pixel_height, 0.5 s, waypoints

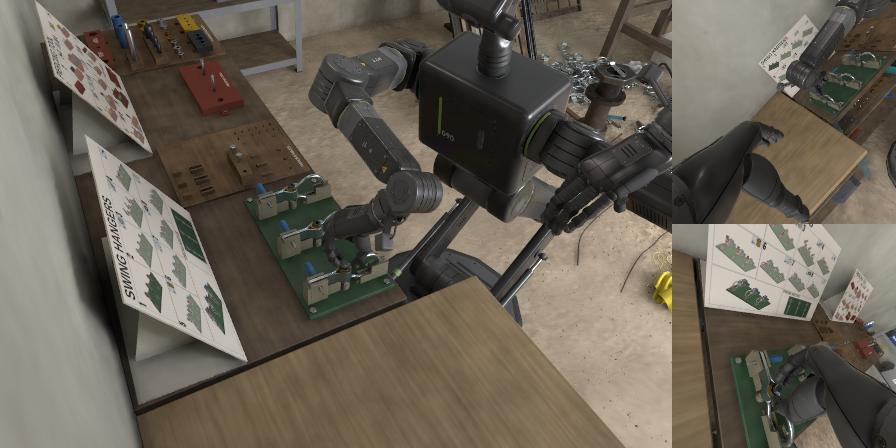R 37 777 679, 0 100 1, -94 0 35, 19, tips 15 30 124, 24 64 126, 7 64 125, -10 40 65, -22 39 59. L 382 549 582, 0 100 0, 98 0 22, 96, tips 15 12 123, 21 -106 124, 4 -106 125, -13 -107 122, -28 -104 102. Base. Camera 861, 2 71 71, 100 -2 0

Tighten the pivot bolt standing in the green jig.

R346257086500382499501t500500500i500500500m500500500r500500500l501500500 L584210311500500500500 B500500500
